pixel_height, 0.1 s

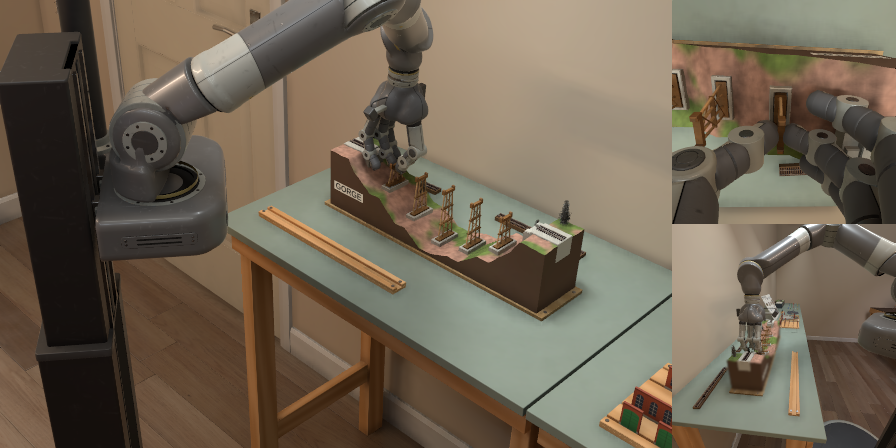R 126 909 1726, -4 100 4, -69 -5 72, 1, tips 0 -16 176, 30 27 178, 0 8 177, -30 26 178. Base. Camera 1048, 0 52 85, 100 -1 0

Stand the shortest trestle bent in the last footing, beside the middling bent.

R395160136500500500499t500507497i500500500m500489495r500500500 B500500500
